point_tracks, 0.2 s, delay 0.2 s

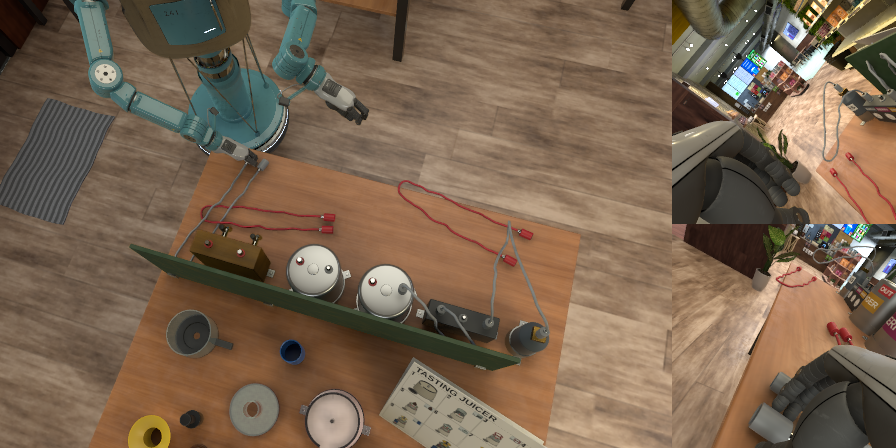R -296 -223 1792, 21 18 96, 86 44 -27, 31, tips 16 24 124, 21 70 125, 5 70 126. L 47 -274 1384, 43 36 83, -78 -32 54, 13, tips 15 -33 124, 21 -60 126, 4 -61 125. Base. Camera 2409, -5 -32 -94
0: (232.5, 145.1, 1.677)
1: (240.5, 153.3, 1.799)
2: (253.0, 159.5, 1.785)
3: (0.016, 0.024, 0.124)
4: (0.021, 0.070, 0.125)
5: (0.005, 0.070, 0.126)
10: (333.4, 91.0, 1.285)
11: (348.2, 115.8, 1.393)
12: (358.4, 118.5, 1.375)
13: (0.015, -0.033, 0.124)
14: (0.021, -0.060, 0.126)
15: (0.004, -0.061, 0.125)
base: (0.000, 0.000, 0.000)

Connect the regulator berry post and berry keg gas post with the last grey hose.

0: (233.2, 146.1, 1.679)
1: (241.2, 154.3, 1.801)
2: (253.6, 160.5, 1.787)
5: (0.005, 0.070, 0.125)
10: (333.4, 91.0, 1.285)
11: (348.3, 115.8, 1.393)
12: (358.4, 118.5, 1.375)
